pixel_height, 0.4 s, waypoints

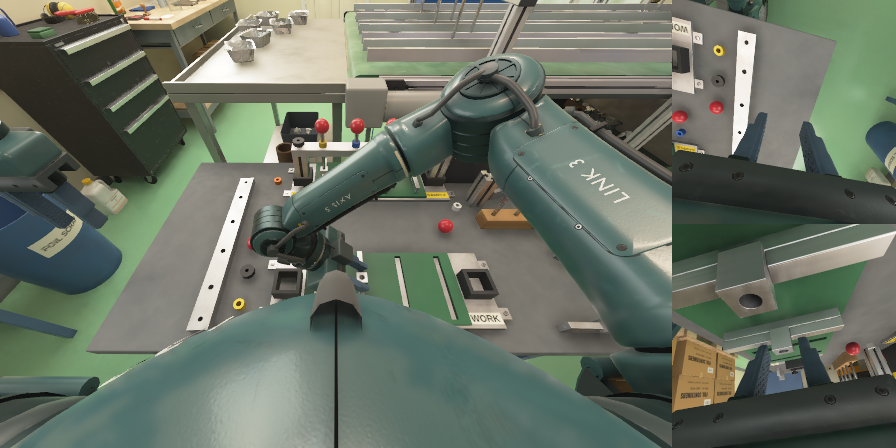R 51 419 198, 69 73 0, 0 0 100, 35. L -370 246 205, 0 100 0, -100 0 0, 41. Base. Head 0 52. Camera 477, 0 78 62, 100 0 0

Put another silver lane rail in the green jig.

R362275062500500500505 B500500500
